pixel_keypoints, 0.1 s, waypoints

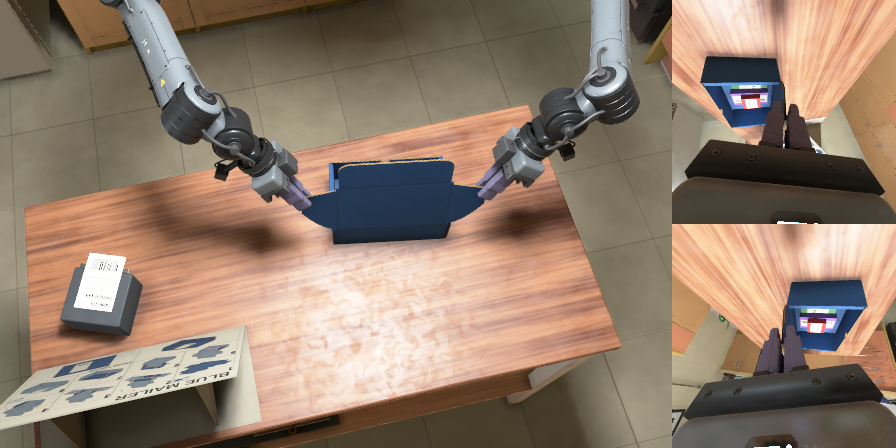R -64 -46 1271, 53 50 69, -5 -79 61, 9. L 282 -65 1271, -46 56 68, 5 79 -62, 10. Base. Camera 1343, -2 -39 -92

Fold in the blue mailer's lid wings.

R427404504465463506465451502 L689381504649448506647436501 B500500500
